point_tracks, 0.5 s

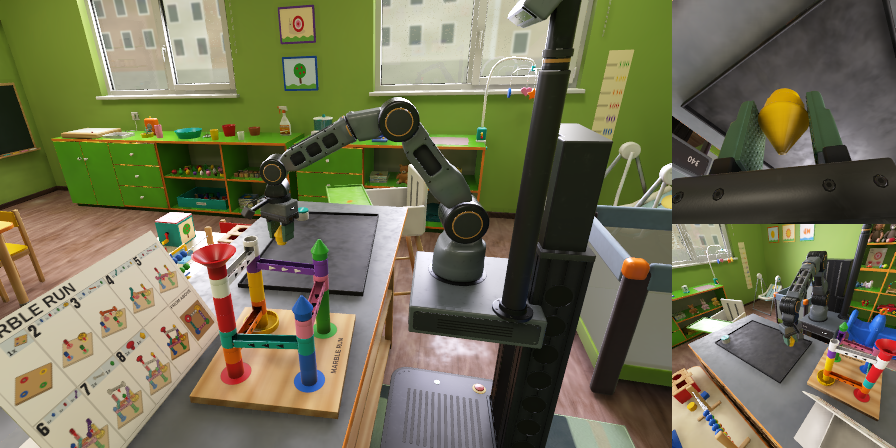R -154 28 1082, 3 92 39, -83 -20 53, 38. Base. Camera 624, -4 -92 -40
0: (276.7, 192.8, 1.035)
1: (288.4, 235.2, 1.067)
2: (272.9, 230.9, 1.098)
base: (0.000, 0.000, 0.000)

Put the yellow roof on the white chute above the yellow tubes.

0: (262.2, 171.7, 0.925)
1: (271.9, 220.3, 0.955)
2: (262.7, 214.9, 0.990)
